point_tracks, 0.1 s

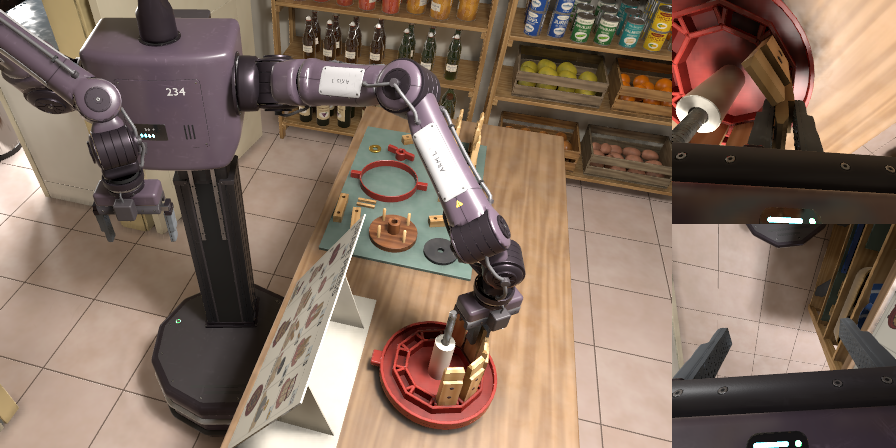R -377 20 1060, -2 72 70, 100 -1 3, 110. L 275 215 1056, -1 72 70, 94 -24 26, 17. Base. Camera 1856, 2 -72 -70
0: (125.6, 185.9, 0.977)
1: (107.0, 233.4, 1.058)
2: (174.7, 232.9, 1.063)
10: (490.1, 295.3, 0.973)
11: (485.3, 331.2, 1.061)
12: (468.6, 336.7, 1.051)
base: (0.000, 0.000, 0.000)

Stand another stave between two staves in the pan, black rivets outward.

0: (126.1, 186.1, 0.976)
1: (107.4, 233.6, 1.058)
2: (175.1, 233.2, 1.062)
10: (490.1, 296.4, 0.975)
11: (487.1, 331.5, 1.065)
12: (466.3, 338.4, 1.053)
